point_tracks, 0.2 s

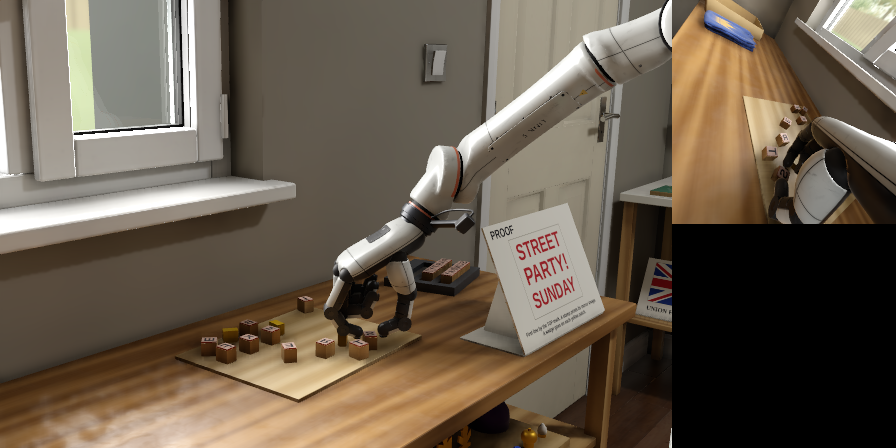R 54 181 1265, -1 98 21, -99 3 -16, 10, tips 25 45 155, 25 89 157, 9 62 105, -14 57 94, -30 55 85. Base. Camera 1218, 1 -98 -21
0: (370.2, 263.9, 1.239)
1: (378.0, 336.2, 1.267)
2: (359.8, 337.2, 1.262)
3: (0.025, 0.045, 0.155)
4: (0.025, 0.089, 0.157)
5: (0.009, 0.062, 0.105)
6: (-0.014, 0.057, 0.094)
7: (-0.030, 0.055, 0.085)
base: (0.000, 0.000, 0.000)

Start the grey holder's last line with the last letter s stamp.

0: (370.2, 263.8, 1.239)
1: (376.5, 336.3, 1.267)
2: (361.1, 337.0, 1.263)
3: (0.025, 0.049, 0.155)
4: (0.025, 0.085, 0.157)
5: (0.009, 0.062, 0.106)
6: (-0.014, 0.057, 0.093)
